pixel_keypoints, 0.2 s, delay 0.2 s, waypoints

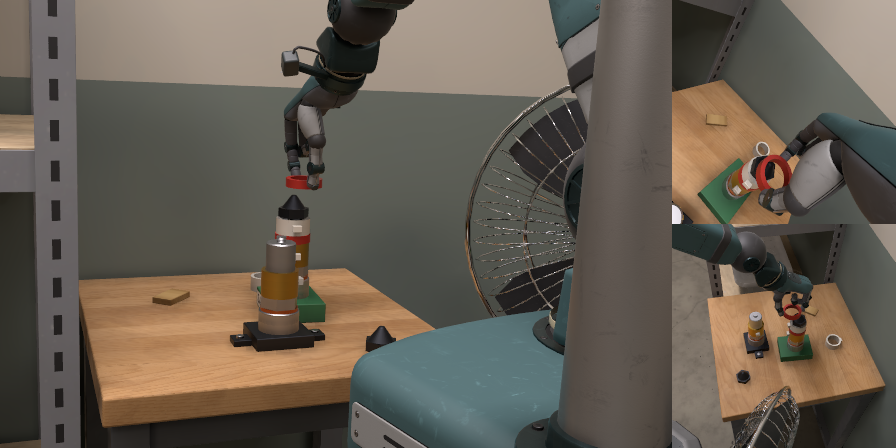R -43 -64 1073, -5 98 20, -43 -20 88, 27, tips 15 17 124, 14 73 125, 6 45 63. Camera 334, 5 -98 -19

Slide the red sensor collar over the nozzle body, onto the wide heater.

R460304453462452459450446447t501516497i503485497m500500500
